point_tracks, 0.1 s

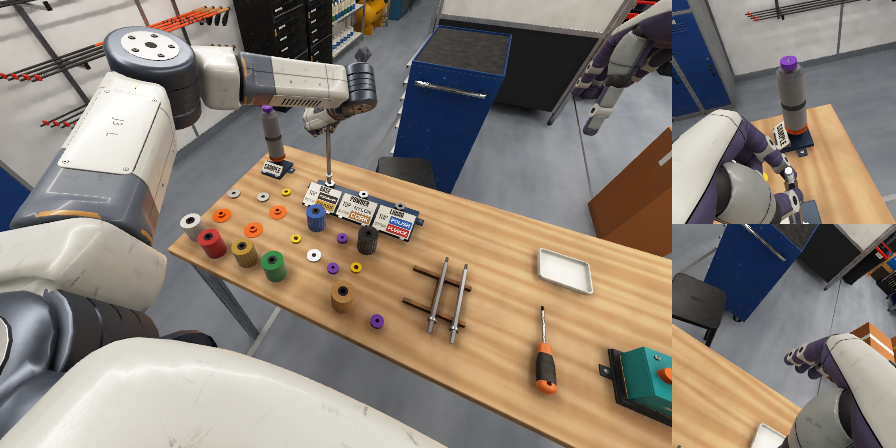R 361 -169 383, 0 63 78, 43 -70 57, 96, tips 15 -12 123, 21 106 124, 4 106 125, -13 107 122, -28 104 102. L -23 -257 719, 15 20 97, 94 26 -20, 0, tips 16 -36 124, 18 -56 126, 7 -45 63, -10 -43 55, -22 -42 51. Base. Head 25 51. Camera 646, 0 -63 -78
0: (668.0, -3.2, 0.290)
1: (592.0, 124.6, 0.350)
2: (583.1, 87.9, 0.416)
3: (0.015, -0.012, 0.123)
4: (0.021, 0.106, 0.124)
5: (0.004, 0.106, 0.125)
6: (-0.013, 0.107, 0.122)
7: (-0.028, 0.104, 0.102)
10: (316.3, 98.4, 0.603)
11: (329.8, 128.1, 0.717)
12: (322.8, 126.7, 0.721)
13: (0.016, -0.036, 0.124)
14: (0.018, -0.056, 0.126)
15: (0.007, -0.045, 0.063)
16: (-0.010, -0.043, 0.055)
17: (-0.022, -0.042, 0.051)
base: (0.000, 0.000, 0.000)
head: (0.441, 0.888)

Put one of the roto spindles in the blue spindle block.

0: (668.3, -3.2, 0.290)
1: (592.2, 124.6, 0.350)
2: (583.2, 87.9, 0.416)
10: (317.9, 98.0, 0.610)
11: (331.0, 127.5, 0.724)
12: (324.0, 126.1, 0.728)
13: (0.018, -0.050, 0.119)
14: (0.018, -0.041, 0.119)
15: (0.006, -0.045, 0.063)
16: (-0.011, -0.044, 0.055)
17: (-0.022, -0.042, 0.050)
